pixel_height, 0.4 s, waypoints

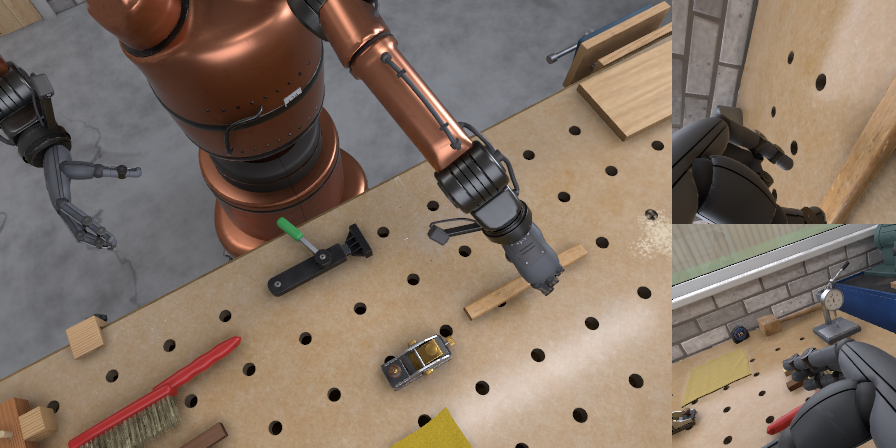R -337 604 319, 90 39 -18, -20 1 -98, 81, tips 13 -10 103, 18 89 104, 3 90 105, -11 90 102. L 227 767 266, 37 91 17, -49 3 87, 24, tips 13 -14 105, 13 -64 106, 5 -37 62, -8 -34 55. Camera 826, -8 90 42, 100 9 0

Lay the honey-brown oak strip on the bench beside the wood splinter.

R120204222 L526282008501501499501t500501500i500500500m500500499r501500500
